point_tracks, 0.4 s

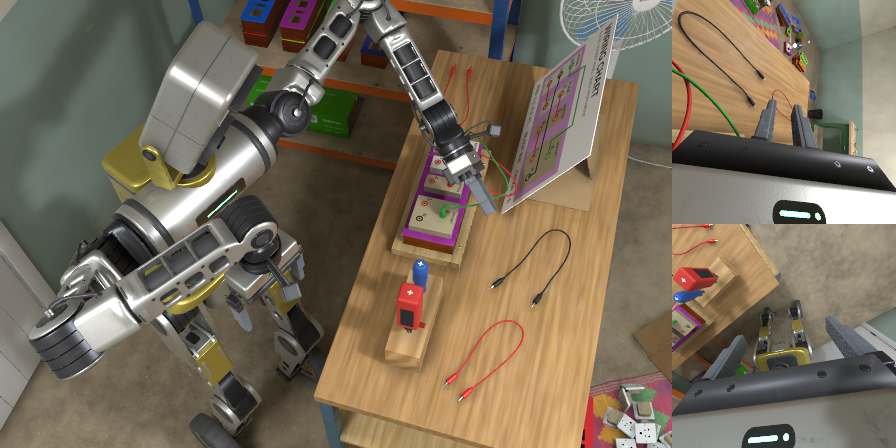R -102 116 1268, 8 56 82, -66 65 -38, 110. L 311 -33 1612, 49 87 -2, -32 16 -93, 22. Base. Camera 1505, -7 -56 -82
0: (259.4, 256.1, 1.169)
1: (298.5, 268.7, 1.293)
2: (242.3, 324.5, 1.243)
10: (459.2, 155.2, 1.614)
11: (486.8, 208.3, 1.592)
12: (489.8, 205.3, 1.631)
base: (0.000, 0.000, 0.000)

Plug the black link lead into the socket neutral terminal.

0: (259.3, 256.2, 1.169)
1: (298.4, 268.7, 1.293)
2: (242.3, 324.5, 1.243)
10: (458.8, 159.1, 1.603)
11: (488.4, 212.1, 1.590)
12: (489.2, 208.1, 1.630)
